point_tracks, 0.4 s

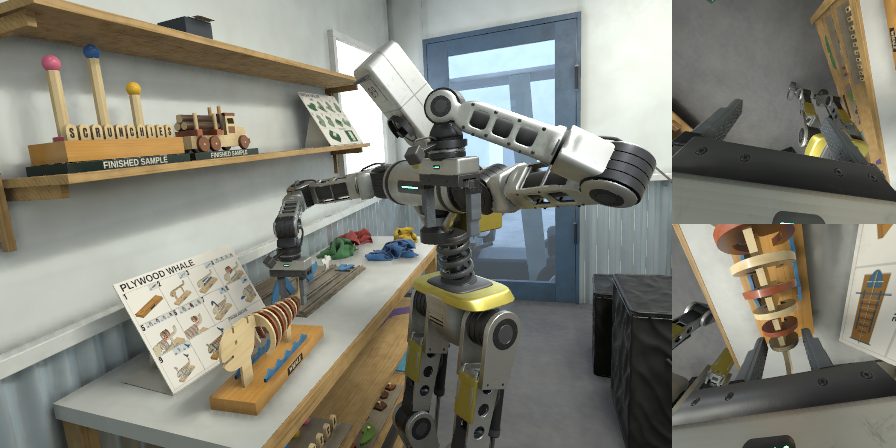R -119 214 1267, 8 98 18, -94 2 33, 48. L 207 2 810, 9 98 18, -41 -13 90, 110. Base. Camera 553, -9 -98 -18
0: (288.7, 257.5, 1.246)
1: (304.1, 299.0, 1.256)
2: (282.1, 298.1, 1.279)
10: (446.3, 157.1, 0.789)
11: (427.7, 219.6, 0.869)
12: (474.2, 228.8, 0.752)
base: (0.000, 0.000, 0.000)

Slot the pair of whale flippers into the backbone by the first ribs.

0: (286.2, 234.8, 1.241)
1: (298.1, 276.5, 1.255)
2: (283.1, 276.2, 1.270)
10: (446.4, 157.1, 0.789)
11: (427.7, 219.6, 0.869)
12: (474.3, 228.8, 0.752)
